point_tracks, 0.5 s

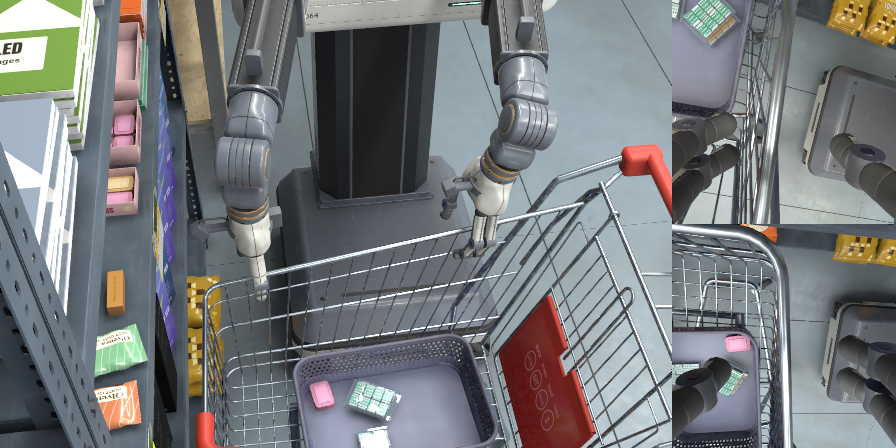R -124 69 1390, -1 61 79, -25 -77 59, 69, tips 0 -44 145, 12 43 147, -12 42 146. L 191 11 1452, -31 61 73, -31 -79 53, 59, tips 0 39 145, 12 -38 146, -12 -37 146. Camera 1913, -1 -68 -73
0: (248.2, 220.0, 1.295)
1: (259.4, 292.5, 1.364)
2: (248.0, 245.9, 1.417)
3: (0.000, -0.044, 0.145)
4: (0.012, 0.043, 0.147)
5: (-0.012, 0.042, 0.146)
10: (488.1, 181.1, 1.364)
11: (446.0, 210.5, 1.473)
12: (465.2, 250.2, 1.430)
13: (0.000, 0.039, 0.145)
14: (0.012, -0.038, 0.146)
15: (-0.012, -0.037, 0.146)

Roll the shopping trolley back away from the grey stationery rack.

0: (247.9, 171.4, 1.286)
1: (259.2, 247.0, 1.354)
2: (247.6, 201.3, 1.407)
5: (-0.012, 0.043, 0.147)
10: (489.2, 165.4, 1.349)
11: (446.4, 196.1, 1.458)
12: (466.0, 236.1, 1.415)
15: (-0.012, -0.038, 0.146)
